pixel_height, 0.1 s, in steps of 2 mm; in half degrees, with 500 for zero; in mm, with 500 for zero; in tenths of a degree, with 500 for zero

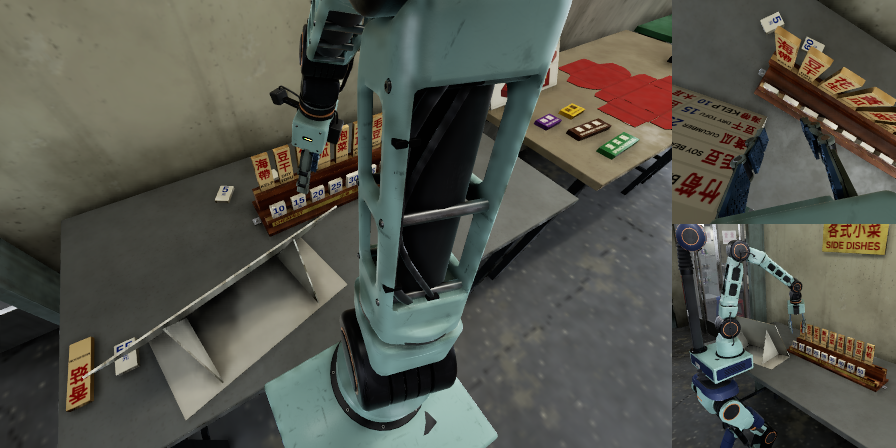R -65 459 491, -17 98 12, 25 -8 97, 59. Base. Camera 1461, 0 80 60, 100 0 0

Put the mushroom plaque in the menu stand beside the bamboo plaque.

R284190497498476486500
